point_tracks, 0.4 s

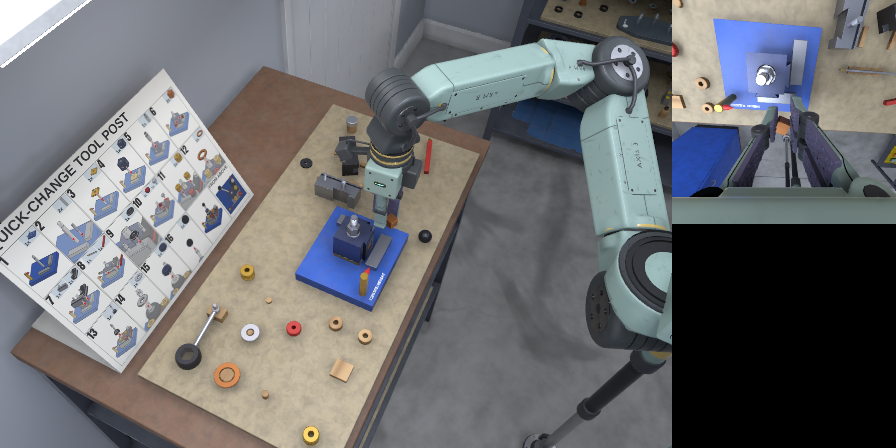R 80 -18 973, -1 60 80, 38 -74 55, 15. Base. Camera 906, 1 -60 -80
0: (388.3, 164.3, 0.876)
1: (378.8, 220.0, 0.963)
2: (385.8, 204.8, 0.983)
base: (0.000, 0.000, 0.000)

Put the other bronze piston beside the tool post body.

0: (379.2, 146.6, 0.883)
1: (366.1, 199.6, 0.974)
2: (381.3, 192.0, 0.985)
